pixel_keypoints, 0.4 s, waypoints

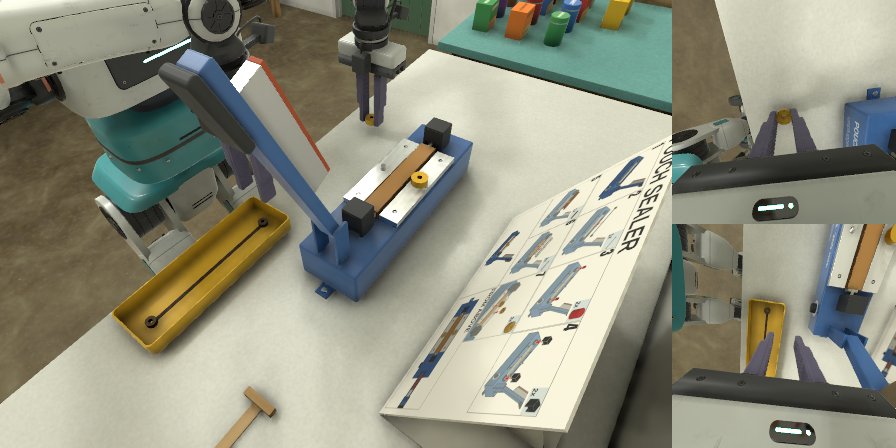R -121 -58 636, 6 66 75, 79 43 -44, 38. L 78 -235 928, 6 66 75, 79 42 -44, 26. Camera 1385, -6 -66 -75

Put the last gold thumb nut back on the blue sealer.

R400341500 L534255491538335498531331486
